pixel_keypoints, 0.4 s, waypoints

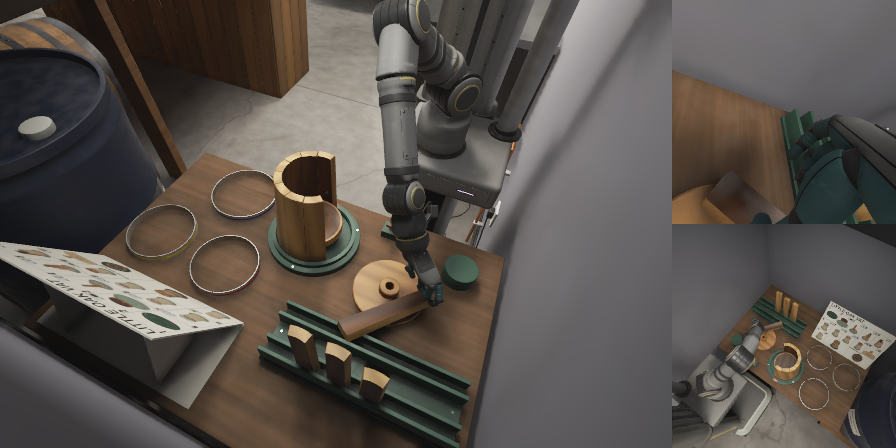R 180 139 766, -2 62 78, 43 71 -56, 37, tips 13 5 95, 12 73 96, 5 36 62. Base. Camera 1557, 2 -63 -78

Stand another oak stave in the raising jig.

R587567593571598577587631570t500500500i500500500m500500500 B500500500
